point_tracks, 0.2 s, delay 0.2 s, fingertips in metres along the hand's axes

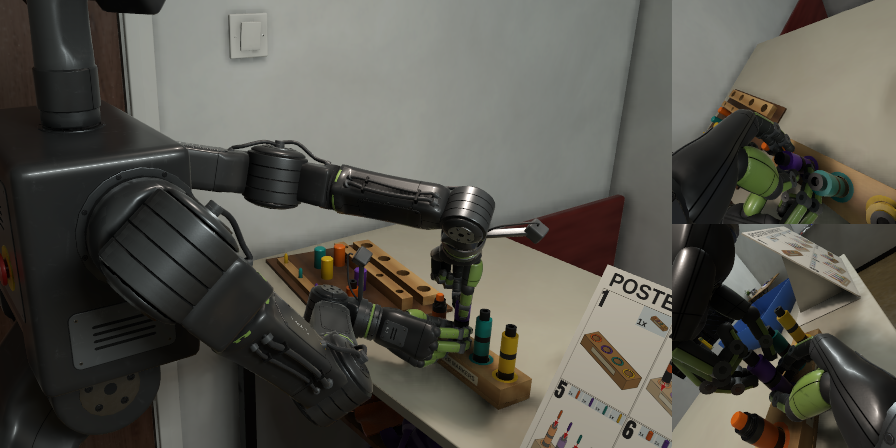R 202 177 1181, 83 10 55, 49 32 -81, 17, tips 16 30 124, 24 62 125, 7 62 125, -10 43 56, -22 41 51. L 207 132 1167, -2 93 36, -10 36 -93, 21, tips 15 -26 124, 24 -62 126, 6 -63 126, -10 -40 66, -21 -39 59. Base. Camera 1405, 2 -93 -36
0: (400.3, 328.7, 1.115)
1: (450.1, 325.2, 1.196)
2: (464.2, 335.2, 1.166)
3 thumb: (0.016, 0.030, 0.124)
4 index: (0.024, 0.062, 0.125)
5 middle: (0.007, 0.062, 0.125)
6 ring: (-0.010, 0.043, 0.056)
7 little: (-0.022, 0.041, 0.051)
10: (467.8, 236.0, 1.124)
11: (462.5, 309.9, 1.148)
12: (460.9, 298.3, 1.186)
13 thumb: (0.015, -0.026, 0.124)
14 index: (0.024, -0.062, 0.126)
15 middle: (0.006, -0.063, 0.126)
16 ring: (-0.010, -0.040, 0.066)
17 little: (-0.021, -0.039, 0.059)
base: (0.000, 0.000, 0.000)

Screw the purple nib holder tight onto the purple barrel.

0: (400.4, 328.6, 1.115)
1: (452.8, 327.0, 1.190)
2: (461.4, 333.0, 1.172)
3 thumb: (0.019, 0.060, 0.112)
4 index: (0.022, 0.049, 0.120)
5 middle: (0.005, 0.048, 0.118)
6 ring: (-0.011, 0.044, 0.055)
7 little: (-0.021, 0.041, 0.051)
10: (468.3, 237.0, 1.122)
11: (462.5, 308.5, 1.154)
12: (461.6, 301.8, 1.176)
13 thumb: (0.016, -0.040, 0.121)
14 index: (0.023, -0.057, 0.123)
15 middle: (0.006, -0.057, 0.123)
16 ring: (-0.010, -0.040, 0.061)
17 little: (-0.020, -0.039, 0.056)
